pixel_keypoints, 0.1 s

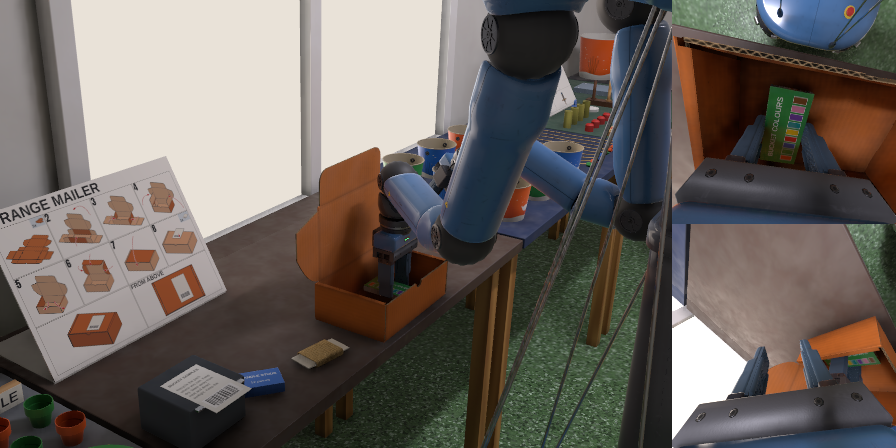R 203 -31 1713, -45 65 61, 32 75 -58, 45. L 117 123 1641, -1 93 37, -57 30 -77, 51. Base. Camera 1513, 1 -93 -37

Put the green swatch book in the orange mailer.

R625418500 L559512502548603503564585500 B500500500
